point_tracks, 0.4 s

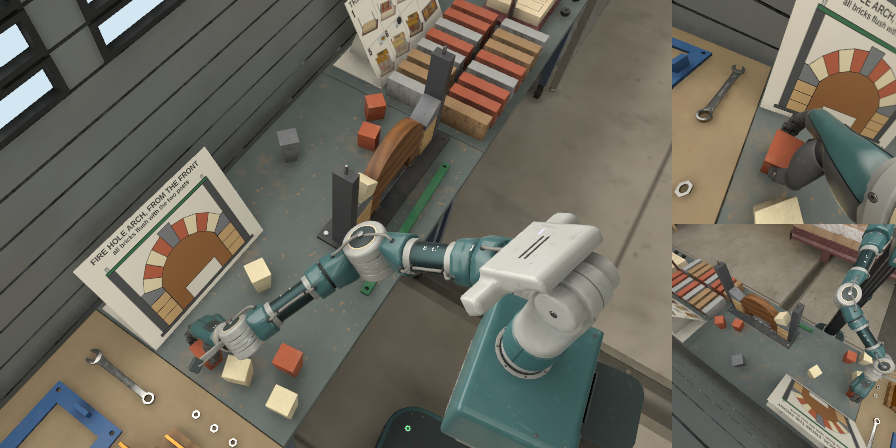R -312 301 1343, -18 64 75, -70 -61 36, 50, tips 15 15 124, 24 79 125, 7 80 125, -9 40 59, -21 40 53. Base. Camera 1369, 1 -51 -86
0: (203.4, 324.1, 1.253)
1: (212.3, 360.3, 1.330)
2: (194.2, 339.8, 1.355)
3: (0.015, 0.015, 0.124)
4: (0.024, 0.079, 0.125)
5: (0.007, 0.080, 0.125)
6: (-0.009, 0.040, 0.059)
7: (-0.021, 0.040, 0.053)
base: (0.000, 0.000, 0.000)

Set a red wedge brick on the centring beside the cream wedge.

0: (210.1, 298.1, 1.222)
1: (218.5, 333.4, 1.304)
2: (203.7, 317.2, 1.324)
3: (0.019, 0.053, 0.113)
4: (0.022, 0.059, 0.121)
5: (0.006, 0.059, 0.119)
6: (-0.010, 0.042, 0.057)
7: (-0.021, 0.041, 0.051)
